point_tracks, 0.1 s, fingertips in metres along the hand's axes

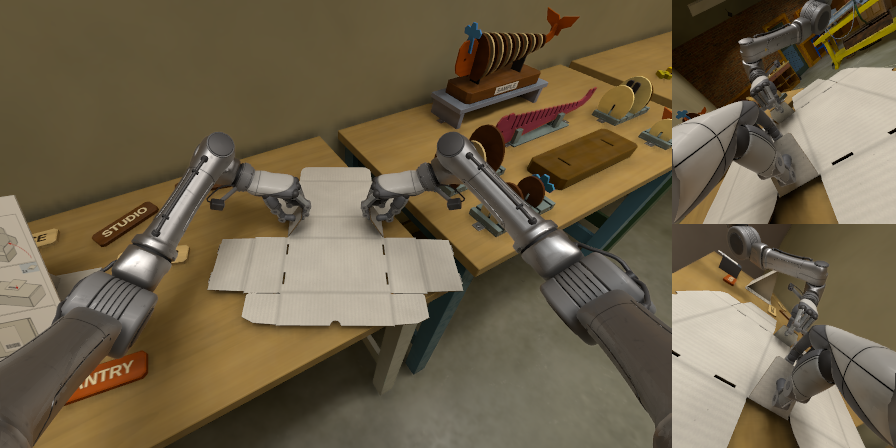R 92 -15 810, -34 63 69, -94 -26 -23, 1, tips 18 38 122, 20 61 126, 7 49 68, -11 46 60. L -92 -15 808, 35 63 70, -94 26 23, 1, tips 18 -38 122, 19 -61 126, 7 -49 67, -11 -47 60. Base. Head 0 47. Camera 635, 0 -68 -73
0: (395.7, 181.3, 0.727)
1: (376.5, 217.8, 0.813)
2: (368.6, 215.6, 0.808)
3 thumb: (0.018, 0.038, 0.122)
4 index: (0.020, 0.061, 0.126)
5 middle: (0.007, 0.049, 0.068)
6 ring: (-0.011, 0.046, 0.060)
10: (273.9, 181.4, 0.725)
11: (293.3, 217.9, 0.811)
12: (301.2, 215.6, 0.806)
13 thumb: (0.018, -0.038, 0.122)
14 index: (0.019, -0.061, 0.126)
15 middle: (0.007, -0.049, 0.067)
16 ring: (-0.011, -0.047, 0.060)
base: (0.000, 0.000, 0.000)
head: (-0.006, 0.818)

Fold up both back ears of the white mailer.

0: (389.8, 183.8, 0.730)
1: (368.5, 219.1, 0.814)
2: (361.2, 216.7, 0.809)
3 thumb: (0.018, 0.037, 0.122)
4 index: (0.020, 0.061, 0.123)
10: (280.1, 183.8, 0.728)
11: (301.5, 219.0, 0.813)
12: (309.0, 216.6, 0.807)
13 thumb: (0.018, -0.037, 0.121)
14 index: (0.019, -0.062, 0.123)
15 middle: (0.007, -0.050, 0.068)
head: (-0.003, 0.819)
